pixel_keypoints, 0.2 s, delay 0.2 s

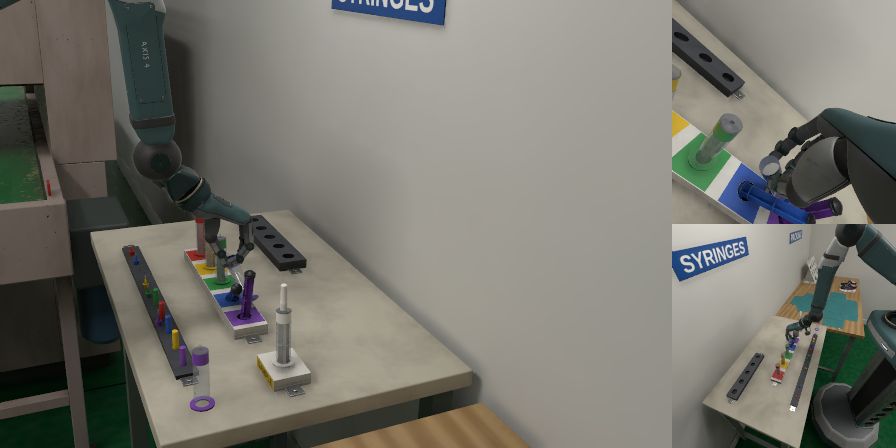R -190 64 1251, 0 93 36, 93 -14 34, 2, tips 14 37 123, 26 64 127, 5 44 119. Base. Camera 597, 3 -94 -34

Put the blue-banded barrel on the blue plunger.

R394452502393547502402545501t509514495i495477492m501504502 B500500500
